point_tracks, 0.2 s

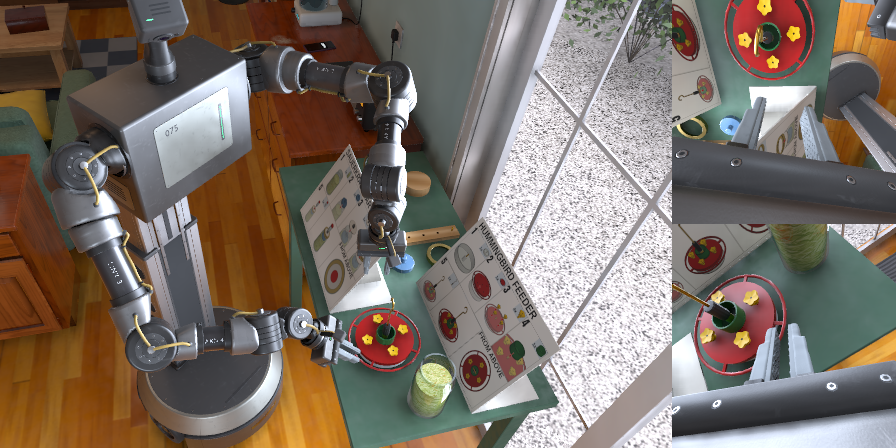R 44 326 1368, 70 48 53, -12 81 -58, 11. L 100 111 1360, -6 68 73, -100 -4 -5, 40. Camera 1324, 6 -68 -73
0: (318.5, 336.1, 1.304)
1: (353.5, 348.1, 1.377)
2: (352.2, 360.0, 1.359)
10: (381.4, 235.6, 1.272)
11: (363.6, 267.4, 1.358)
12: (387.5, 268.2, 1.361)

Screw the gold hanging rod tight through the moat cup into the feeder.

done
